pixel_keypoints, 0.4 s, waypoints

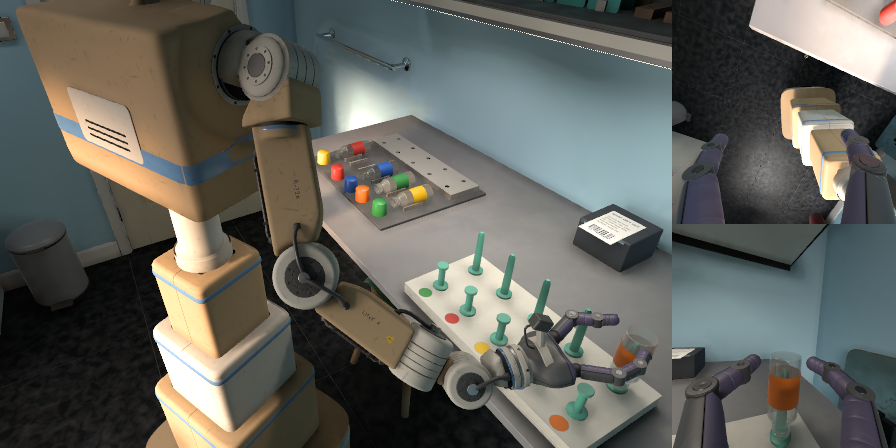R 411 163 669, 97 -25 -1, 13 54 -83, 52, tips 0 -35 146, 0 34 146. L -312 -279 1248, 4 82 57, 79 32 -52, 126, tips 0 75 146, 0 -74 147. Base. Camera 671, -4 -82 -57

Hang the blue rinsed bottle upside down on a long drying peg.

R673613530729568560762615560t500500500i500501500 L374275500401351500365334500 B500500500
